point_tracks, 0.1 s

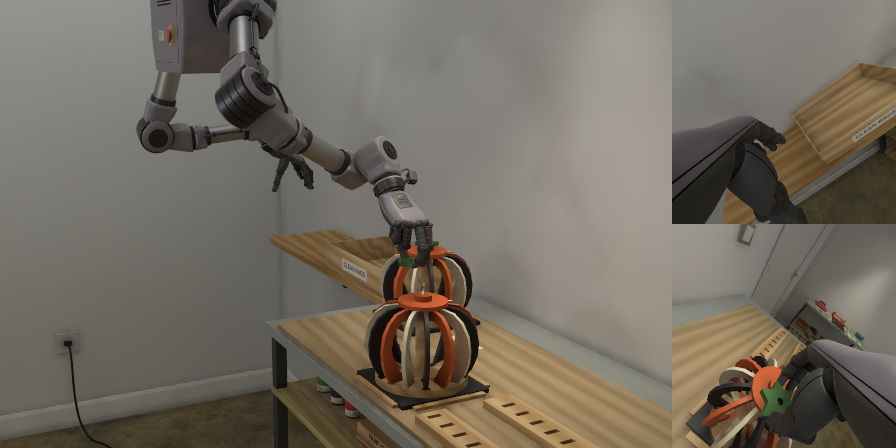R 155 70 1712, 1 98 22, 51 18 -84, 34, tips 15 22 124, 23 71 125, 5 71 125, -12 43 56, -28 40 51. L -133 -114 2576, 1 98 21, -90 10 -43, 96, tips 15 12 123, 26 -105 124, 5 -106 125, -16 -106 122, -40 -102 103. Base. Camera 697, 0 -98 -21
0: (411.7, 199.5, 1.686)
1: (403.5, 254.5, 1.734)
2: (418.9, 260.3, 1.689)
3: (0.015, 0.022, 0.124)
4: (0.023, 0.071, 0.125)
5: (0.005, 0.071, 0.125)
6: (-0.012, 0.043, 0.056)
7: (-0.028, 0.040, 0.051)
10: (291.0, 146.7, 2.550)
11: (274.0, 187.3, 2.551)
12: (308.9, 184.3, 2.600)
13: (0.015, 0.012, 0.123)
14: (0.026, -0.105, 0.124)
15: (0.005, -0.106, 0.125)
16: (-0.016, -0.106, 0.122)
17: (-0.040, -0.102, 0.103)
base: (0.000, 0.000, 0.000)

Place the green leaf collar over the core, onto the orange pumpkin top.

0: (421.3, 205.3, 1.647)
1: (417.5, 262.0, 1.692)
2: (422.8, 267.1, 1.654)
3: (0.018, 0.048, 0.116)
4: (0.022, 0.057, 0.122)
5: (0.005, 0.058, 0.121)
6: (-0.012, 0.043, 0.055)
10: (291.0, 146.7, 2.550)
11: (274.0, 187.2, 2.551)
12: (308.8, 184.3, 2.600)
